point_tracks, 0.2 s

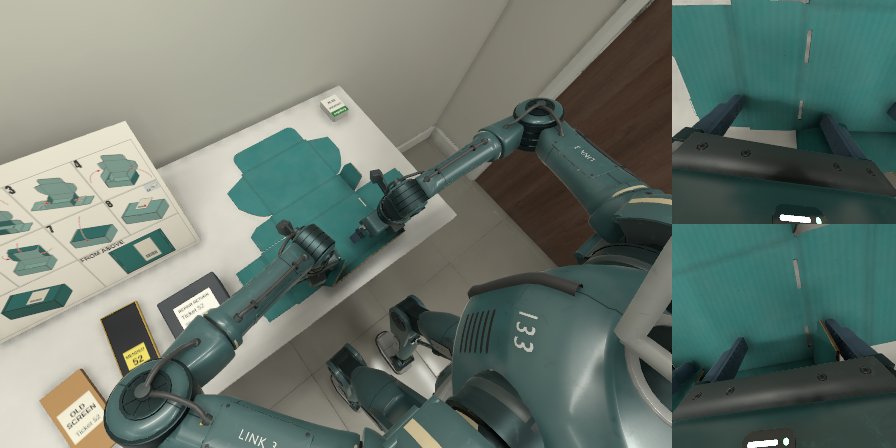R 92 4 818, -23 26 94, 77 -53 34, 109. L -67 120 741, -13 39 91, 88 -38 29, 110. Base. Camera 750, 13 -40 -91
0: (389.1, 210.7, 0.706)
1: (351.8, 238.6, 0.796)
2: (389.0, 211.5, 0.840)
10: (309.2, 259.8, 0.632)
11: (330.8, 263.1, 0.760)
12: (280.0, 286.9, 0.722)
base: (0.000, 0.000, 0.000)

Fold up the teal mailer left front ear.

0: (387.4, 212.5, 0.713)
1: (351.4, 239.7, 0.806)
2: (388.7, 212.2, 0.847)
10: (315.4, 262.2, 0.631)
11: (335.7, 263.4, 0.760)
12: (286.5, 290.2, 0.722)
